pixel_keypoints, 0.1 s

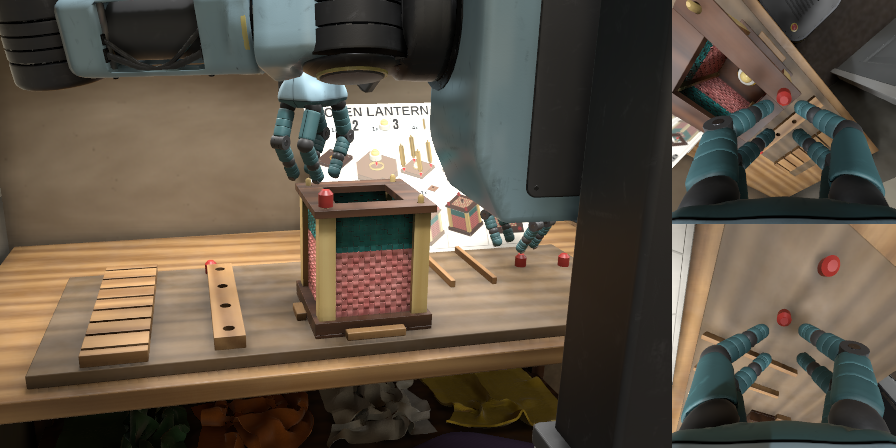R 300 26 1131, -1 96 28, 67 21 -71, 30, tips 19 -23 131, 19 23 131, -19 23 131, -19 -23 131. L -28 -70 850, 0 96 28, -54 23 -81, 20, tips 18 18 131, 19 -18 131, -19 -18 131, -19 18 131. Base. Camera 414, 0 -96 -28

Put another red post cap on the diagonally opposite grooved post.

R683425502663524503691535500t500500500i500500500m500500500r500499500 L476270500467420498487411502t500501500i500500500m500501500r500499500
